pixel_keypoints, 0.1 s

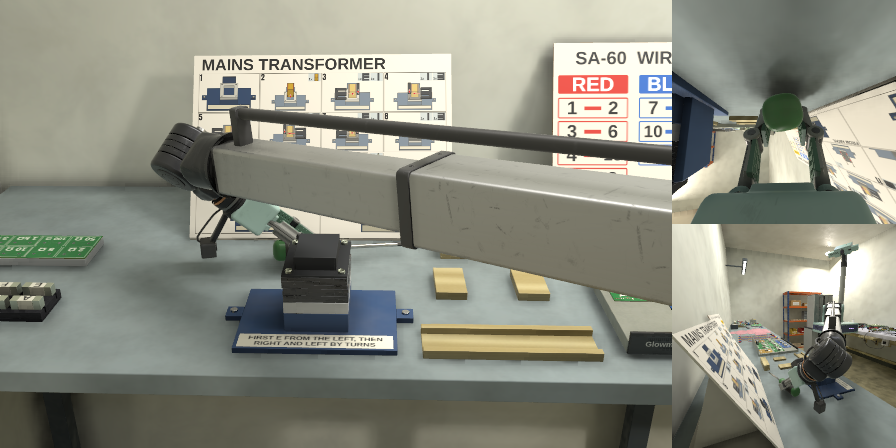R -36 32 1080, 74 54 41, -21 -40 89, 32. Base. Camera 505, -2 -91 -41

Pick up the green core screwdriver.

R408411479477491482471473477 B500500500
